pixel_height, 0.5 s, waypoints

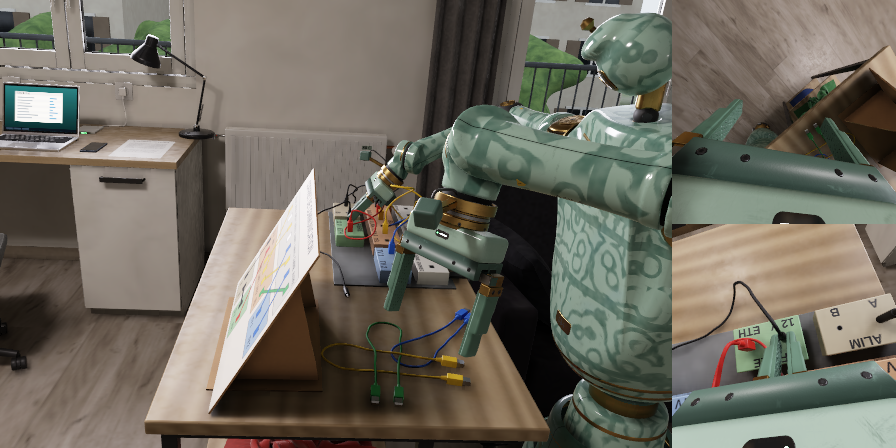R 74 521 1427, -64 77 -1, -3 -1 100, 9. L 129 345 595, -19 97 -16, -62 1 79, 110. Base. Camera 582, 2 36 93, 100 -6 0

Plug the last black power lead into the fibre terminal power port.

R350219047500500499491 L427321237 B500500500
